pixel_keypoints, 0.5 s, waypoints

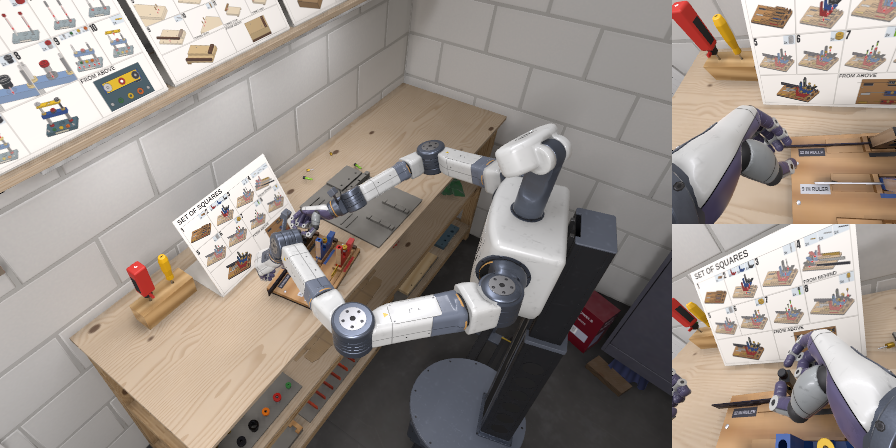R -128 34 1588, -53 85 -7, -74 -42 52, 12, tips 18 28 106, 18 65 107, 6 44 67, -10 42 60, -22 41 54. L -178 130 1452, 27 42 86, 96 -10 -25, 18, tips 15 -31 124, 21 -64 125, 4 -63 125, -12 -64 122, -27 -66 110. Base. Camera 1253, -1 -72 -70

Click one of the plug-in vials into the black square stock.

R480466495463513497459509494t500501500i499501500m500500507r500499505l501497504 L426540500448561499435562501t500500500i500499500l500500500 B500500500
